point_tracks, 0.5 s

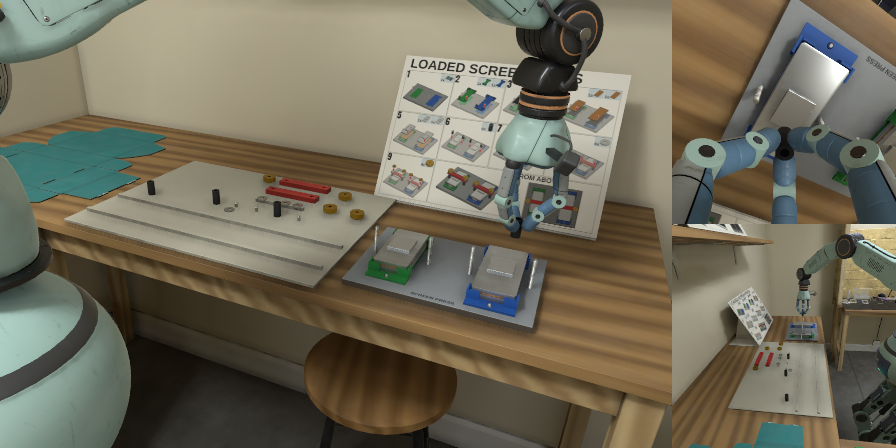R 255 -6 758, -4 90 44, -91 -21 36, 9, tips 0 -12 146, 10 6 146, -11 7 146. Base. Camera 424, 3 -90 -42
0: (535.3, 135.1, 0.706)
1: (528.9, 220.7, 0.753)
2: (507.8, 216.4, 0.763)
3: (0.000, -0.012, 0.146)
4: (0.010, 0.006, 0.146)
5: (-0.011, 0.007, 0.146)
base: (0.000, 0.000, 0.000)

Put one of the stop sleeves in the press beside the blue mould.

0: (559.6, 146.8, 0.694)
1: (548.8, 232.4, 0.743)
2: (533.6, 229.3, 0.750)
3: (0.000, -0.006, 0.144)
4: (0.002, 0.003, 0.142)
5: (-0.002, 0.003, 0.141)
